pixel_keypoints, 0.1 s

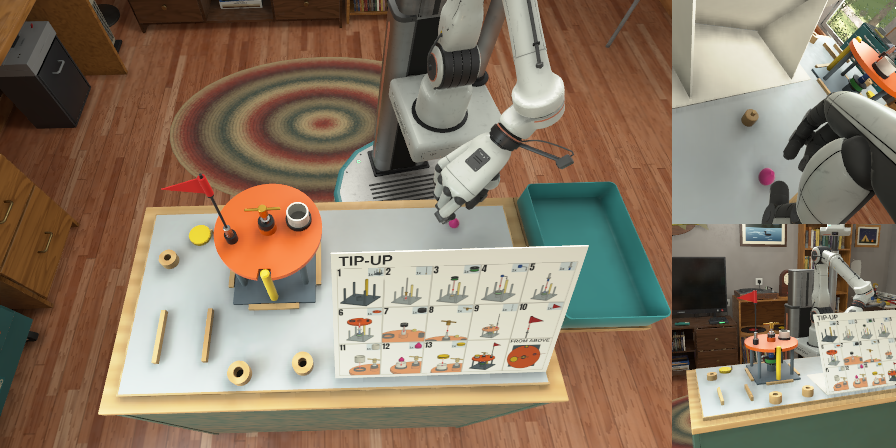R 285 -27 966, 2 49 87, -85 47 -25, 18, tips 24 39 155, 25 94 157, 9 61 105, -14 57 94, -30 55 85. Camera 892, -1 -49 -87

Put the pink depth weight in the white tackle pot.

R632440506624480505614489507t500499500m500500500r500500501l500500500
